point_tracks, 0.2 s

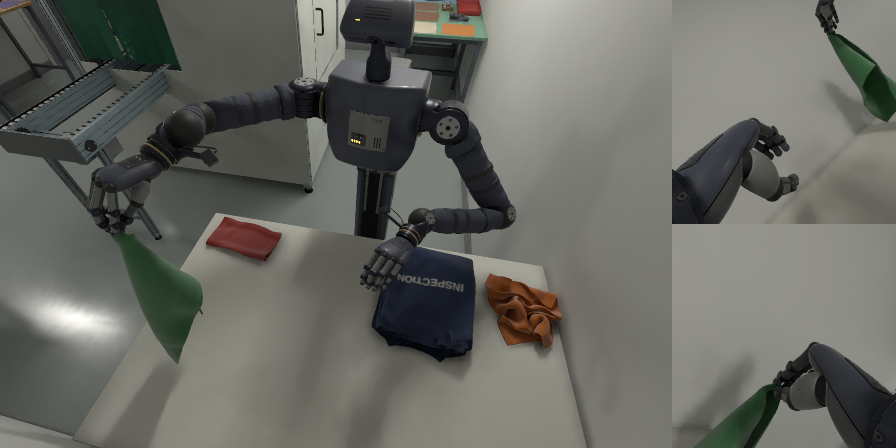R -396 5 579, -34 91 22, -42 6 -91, 0, tips 14 39 125, 23 52 126, 4 52 126, -12 47 121, -28 49 109. L 83 142 801, -48 87 10, 42 13 90, 36, tips 15 -21 124, 21 -72 125, 4 -72 125, -12 -72 121, -28 -75 109. Base. Camera 1767, -1 -66 -75
0: (128.3, 161.9, 0.552)
1: (120.9, 225.2, 0.588)
2: (109.3, 226.0, 0.570)
3: (0.014, 0.039, 0.125)
4: (0.023, 0.052, 0.126)
5: (0.004, 0.052, 0.126)
6: (-0.012, 0.047, 0.121)
7: (-0.028, 0.049, 0.109)
10: (392.4, 238.1, 0.789)
11: (372.0, 279.6, 0.826)
12: (364.7, 280.2, 0.776)
13: (0.015, -0.021, 0.124)
14: (0.021, -0.072, 0.125)
15: (0.004, -0.072, 0.125)
16: (-0.012, -0.072, 0.121)
17: (-0.028, -0.075, 0.109)
base: (0.000, 0.000, 0.000)

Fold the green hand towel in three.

0: (142.7, 166.7, 0.547)
1: (135.7, 231.6, 0.580)
2: (124.9, 232.7, 0.562)
3: (0.020, 0.075, 0.106)
4: (0.018, 0.030, 0.116)
5: (0.005, 0.041, 0.120)
10: (392.7, 238.3, 0.789)
11: (372.2, 279.8, 0.826)
12: (365.0, 280.4, 0.775)
13: (0.015, -0.021, 0.125)
17: (-0.027, -0.075, 0.109)
